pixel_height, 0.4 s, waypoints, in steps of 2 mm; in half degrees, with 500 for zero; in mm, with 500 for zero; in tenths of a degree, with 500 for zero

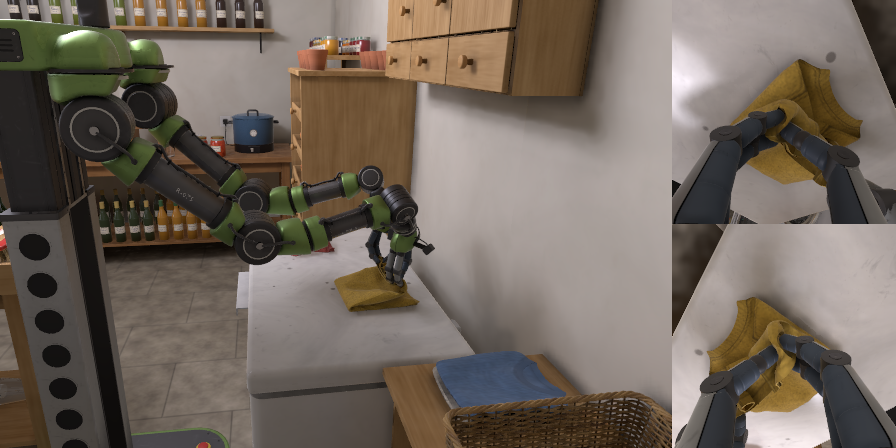R 169 552 1169, -11 99 3, -57 -4 -82, 0, tips 0 -12 145, 12 3 148, -12 6 147. L 142 551 1288, -9 99 -8, 82 3 -57, 0, tips 0 4 143, 12 -8 147, -12 -12 142. Base. Camera 1484, 0 32 95, 100 -1 0

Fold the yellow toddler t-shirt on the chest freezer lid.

R398280462500500501500t500529484i500475486m500477487 L384262463500500501500t500476486i500525487m500506498 B500501500
